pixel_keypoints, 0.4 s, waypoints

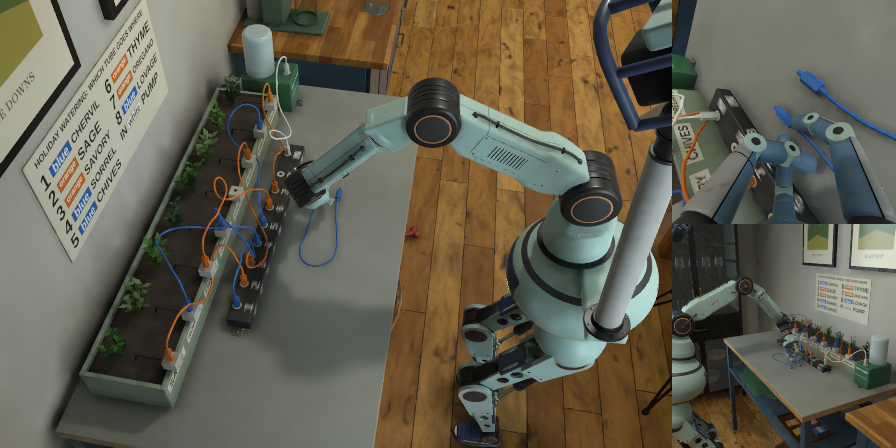R -52 -87 1644, 7 -2 100, -6 100 2, 24, tips 0 26 109, 15 9 147, -15 8 147. Base. Camera 2072, 1 -64 -77

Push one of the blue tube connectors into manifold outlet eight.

R475446513481435512480461512t500500499i500500500m500500500 B500500500
